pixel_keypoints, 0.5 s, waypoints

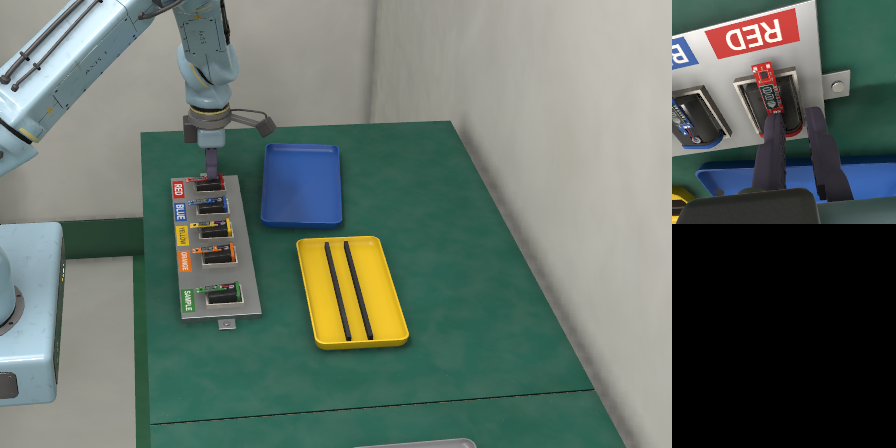R -205 -90 1845, -3 85 53, -16 -53 83, 16. Camera 960, 4 -84 -53

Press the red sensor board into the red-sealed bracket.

R374283487376397481374370493
